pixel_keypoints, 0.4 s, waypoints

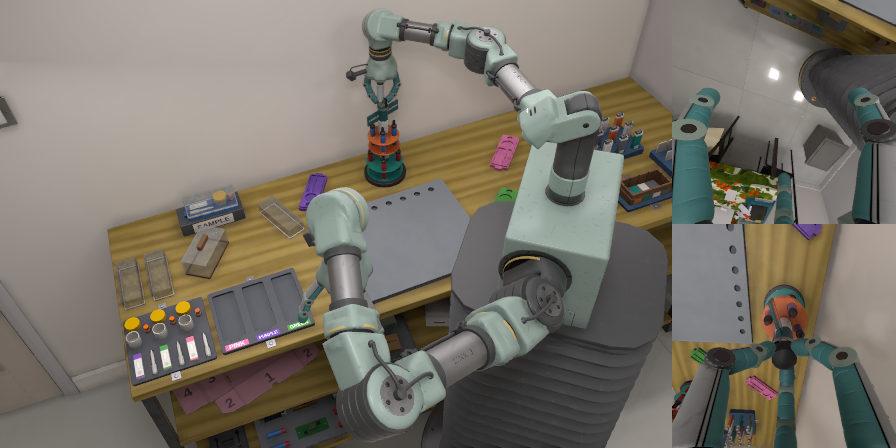R 131 -348 1892, 8 68 73, 11 -73 67, 22, tips 0 -18 145, 17 7 146, -14 12 145. L 23 149 1184, 8 68 73, 36 -70 61, 142, tips 0 82 147, 71 -41 147, -71 -41 147. Base. Camera 1429, -8 -68 -73

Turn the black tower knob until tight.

R543261500546323498543308502t500497500i503501500m497502500 L507561499527574500495680500 B500500500
